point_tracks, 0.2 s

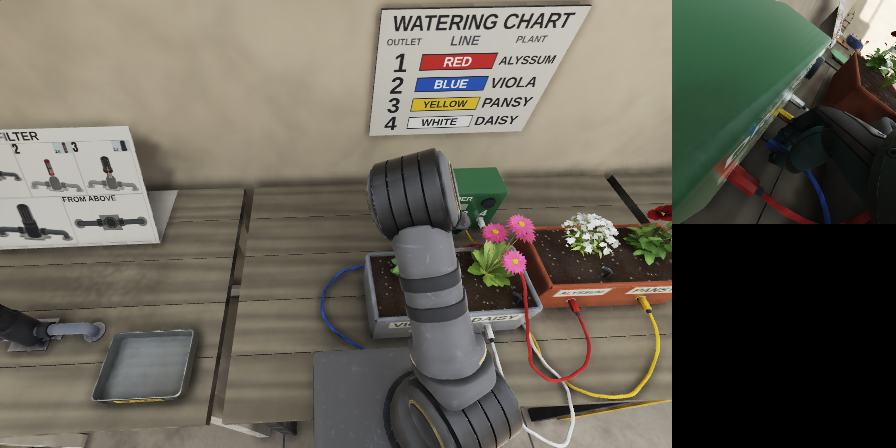R 285 17 828, -12 38 92, 99 0 13, 9, tips 13 28 104, 19 51 105, 6 48 105. Base. Head -3 53. Camera 1557, 0 -60 -80
0: (467.5, 210.0, 0.718)
1: (439.2, 229.4, 0.826)
2: (449.6, 229.3, 0.830)
3: (0.013, 0.028, 0.104)
4: (0.019, 0.051, 0.105)
5: (0.006, 0.048, 0.105)
base: (0.000, 0.000, 0.000)
head: (-0.050, 0.932)

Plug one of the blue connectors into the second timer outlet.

0: (467.7, 209.8, 0.719)
1: (441.0, 229.3, 0.828)
2: (448.3, 229.2, 0.830)
3: (0.014, 0.048, 0.096)
4: (0.018, 0.039, 0.101)
5: (0.004, 0.040, 0.100)
